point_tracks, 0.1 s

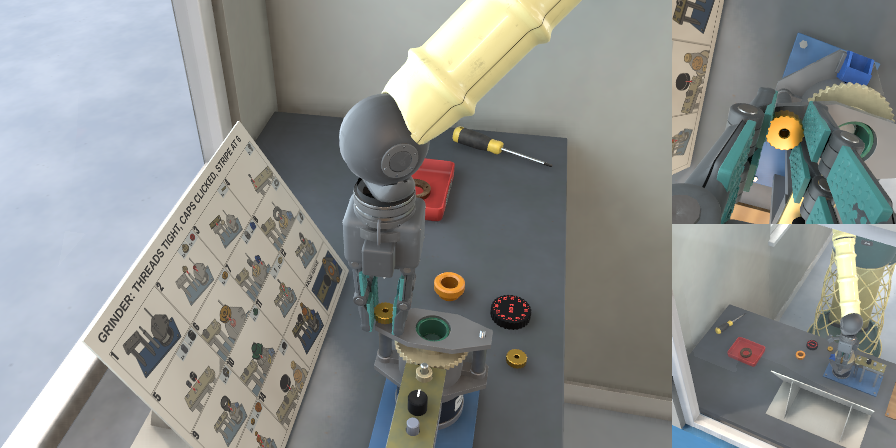R 58 98 815, 5 78 63, 98 10 -20, 23. Base. Camera 760, -5 -78 -63
0: (383.7, 227.2, 0.739)
1: (366.1, 304.2, 0.819)
2: (402.4, 308.6, 0.810)
base: (0.000, 0.000, 0.000)

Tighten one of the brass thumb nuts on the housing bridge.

0: (383.6, 225.9, 0.738)
1: (360.1, 302.4, 0.819)
2: (408.4, 308.2, 0.808)
